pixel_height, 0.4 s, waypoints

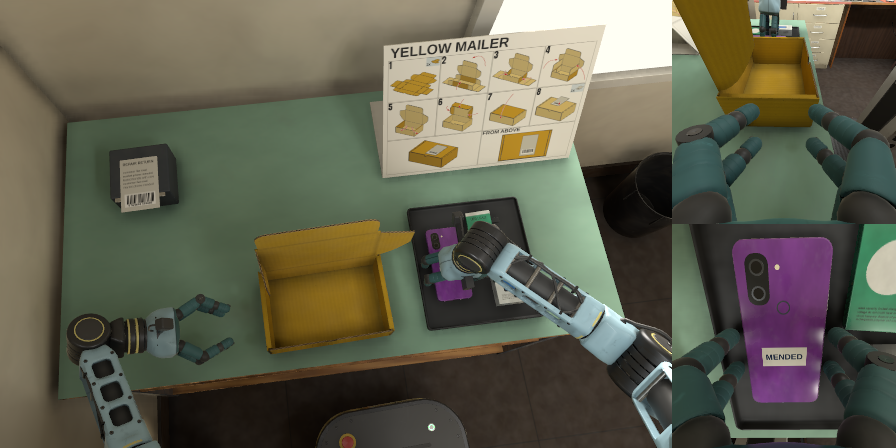R 249 1084 266, -1 100 7, 99 1 12, 80, tips 18 -48 131, 19 48 131, -19 48 131, -19 -48 131. L -192 1004 139, 90 40 15, 17 0 -99, 44, tips 19 30 131, 19 -30 131, -19 -30 131, -19 30 131. Base. Camera 1104, 1 95 32, 100 -1 0

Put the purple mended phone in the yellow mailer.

R449269021500500500486t500508500i500493500m500493500r500508500 L221326100500500500499t500500500i500500500m500500500r500501500 B500500500
